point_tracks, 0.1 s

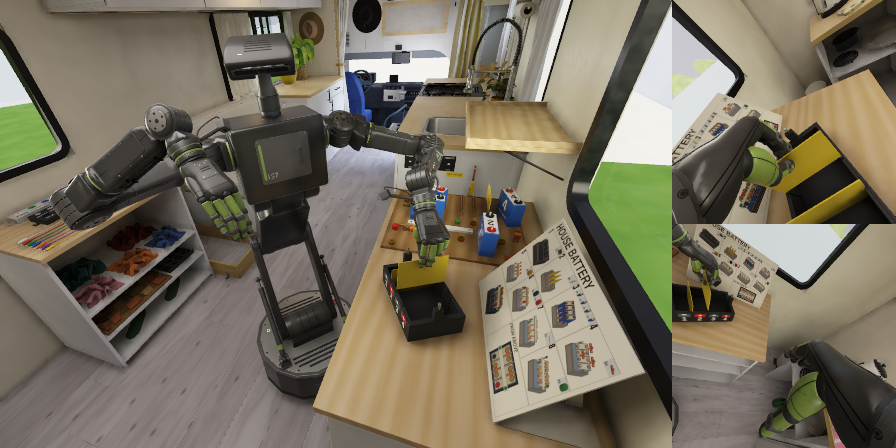R -225 -6 650, 6 83 56, 75 33 -57, 96, tips 15 -12 123, 21 106 124, 4 106 125, -13 107 122, -28 104 102. L 236 101 815, 7 90 43, -8 -42 90, 0, tips 16 -40 124, 24 -52 125, 7 -51 125, -10 -43 56, -22 -42 51. Base. Camera 726, -7 -83 -56
0: (214.2, 167.8, 0.584)
1: (215.6, 211.6, 0.683)
2: (245.8, 229.2, 0.617)
3: (0.015, -0.012, 0.123)
4: (0.021, 0.106, 0.124)
5: (0.004, 0.106, 0.125)
6: (-0.013, 0.107, 0.122)
7: (-0.028, 0.104, 0.102)
10: (425.4, 220.3, 0.763)
11: (421.8, 258.8, 0.824)
12: (424.4, 262.8, 0.806)
13: (0.016, -0.040, 0.124)
14: (0.024, -0.052, 0.125)
15: (0.007, -0.051, 0.125)
16: (-0.010, -0.043, 0.056)
17: (-0.022, -0.042, 0.051)
base: (0.000, 0.000, 0.000)

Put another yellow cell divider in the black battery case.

0: (214.2, 167.7, 0.584)
1: (215.7, 211.6, 0.684)
2: (245.8, 229.1, 0.617)
10: (423.7, 221.5, 0.768)
11: (420.5, 259.8, 0.828)
12: (423.0, 263.7, 0.810)
13: (0.019, -0.060, 0.116)
14: (0.022, -0.043, 0.122)
15: (0.005, -0.041, 0.119)
16: (-0.011, -0.043, 0.056)
17: (-0.021, -0.041, 0.051)
